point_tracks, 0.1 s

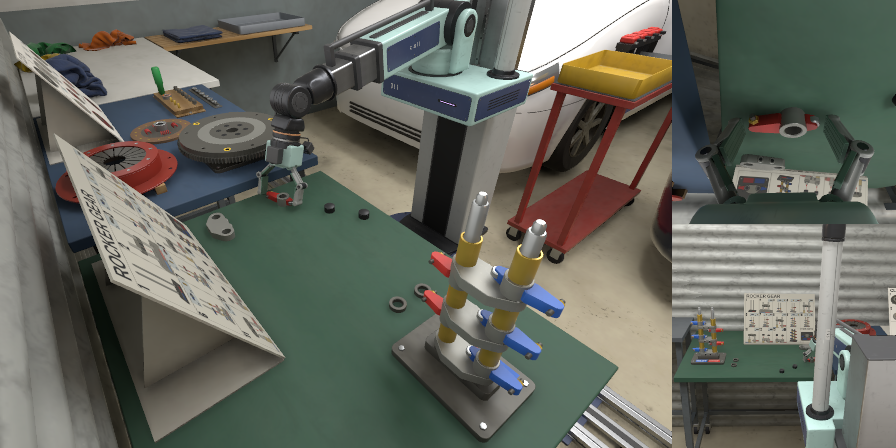R -136 -61 903, -16 93 33, 86 29 -41, 92. Camera 1264, -2 -80 -60
0: (284.0, 148.0, 0.864)
1: (260.2, 191.7, 0.926)
2: (297.4, 203.9, 0.880)

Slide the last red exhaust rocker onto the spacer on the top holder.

0: (283.9, 147.9, 0.863)
1: (266.6, 193.7, 0.918)
2: (290.4, 201.5, 0.888)
